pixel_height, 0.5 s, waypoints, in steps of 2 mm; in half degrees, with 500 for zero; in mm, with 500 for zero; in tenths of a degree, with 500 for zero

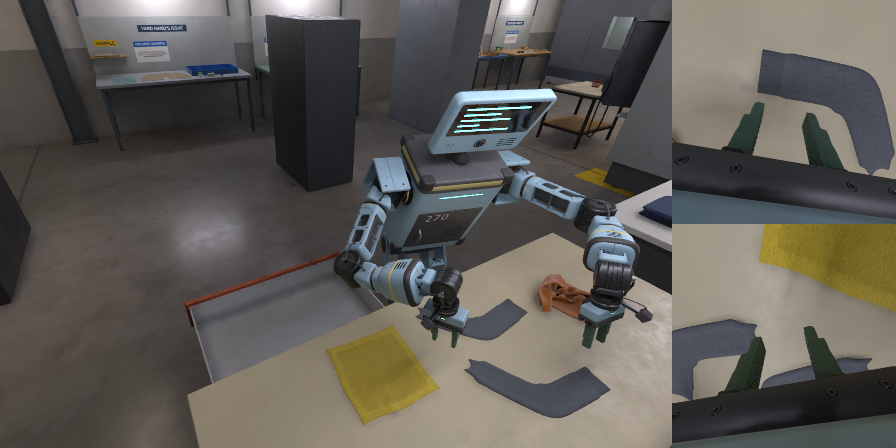R 331 822 669, 15 99 -3, -82 15 56, 45. L 735 785 642, 8 98 -19, -93 0 -36, 45. Base. Camera 1756, 1 54 84, 100 -2 0

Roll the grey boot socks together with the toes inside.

R478351452499499512500 L602366449492495497500 B500500500
